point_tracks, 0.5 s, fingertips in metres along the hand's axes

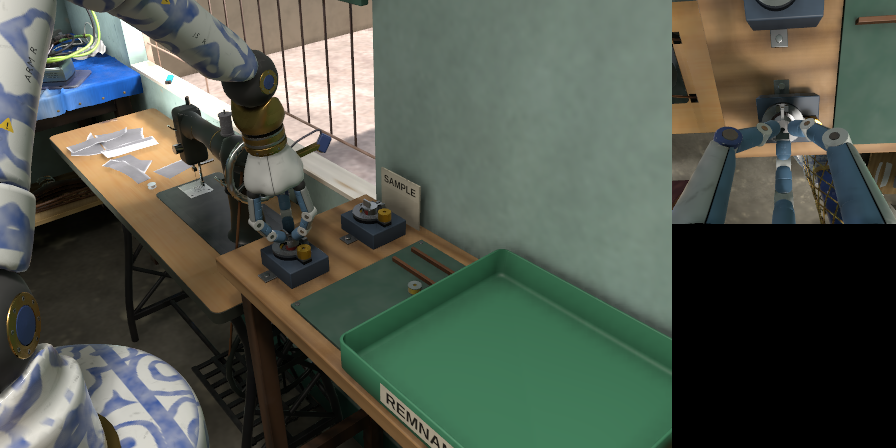R -73 10 975, 16 79 59, 8 58 -81, 12, tips 0 -14 146, 12 7 146, -13 7 145. Base. Camera 588, -5 -85 -53
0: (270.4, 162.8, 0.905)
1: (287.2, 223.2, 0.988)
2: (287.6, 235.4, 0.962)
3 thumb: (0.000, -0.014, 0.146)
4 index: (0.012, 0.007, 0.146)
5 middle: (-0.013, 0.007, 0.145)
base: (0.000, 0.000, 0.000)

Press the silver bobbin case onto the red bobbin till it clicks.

0: (281.5, 159.7, 0.914)
1: (288.9, 226.6, 0.986)
2: (289.0, 233.5, 0.969)
3 thumb: (0.000, -0.007, 0.142)
4 index: (0.002, 0.001, 0.141)
5 middle: (-0.004, 0.002, 0.141)
